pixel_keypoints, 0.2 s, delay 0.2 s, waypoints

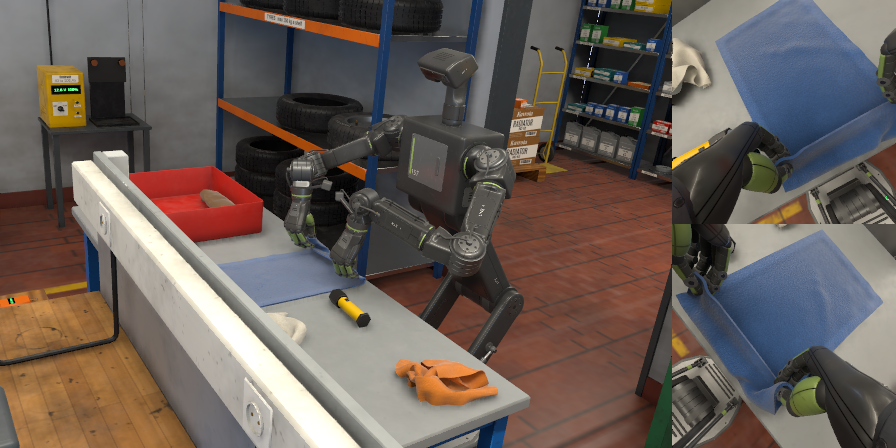R -75 54 2025, 37 71 60, -55 69 -47, 0, tips 16 46 122, 23 57 125, 4 56 125, -12 51 122, -28 53 109. L 40 124 1863, 28 65 70, 77 -59 25, 0, tips 16 -44 122, 21 -58 126, 4 -54 123, -13 -51 122, -28 -54 109. Base. Camera 1670, 8 -93 -36

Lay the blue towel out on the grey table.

R452493497472528498468535499t502523488i496484494m501492497r500500500 L494535497511569498505576498t502481491i499515494m501503499r500499500l500500500 B500500500
